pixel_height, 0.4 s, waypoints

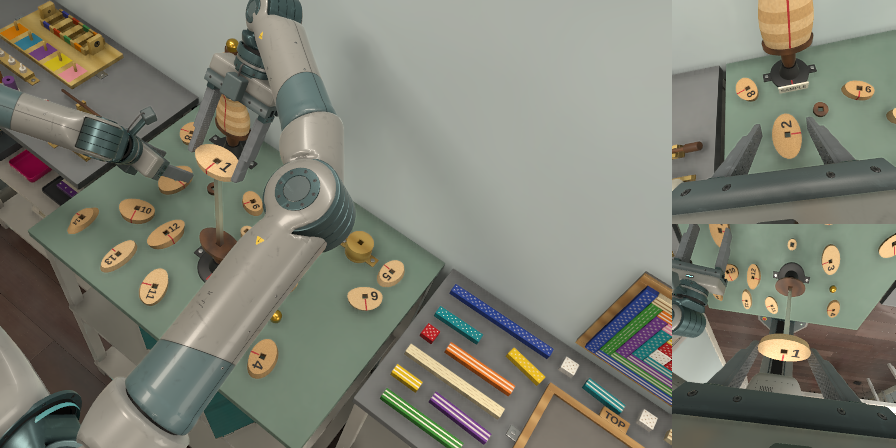R -96 845 715, -31 86 -41, 80 0 -60, 87. L -225 1143 939, 39 80 46, 76 0 -64, 78. Base. Camera 1199, 10 81 58, 99 -13 0

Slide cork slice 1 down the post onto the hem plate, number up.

R216170324500500500489 L173174024 B500500500
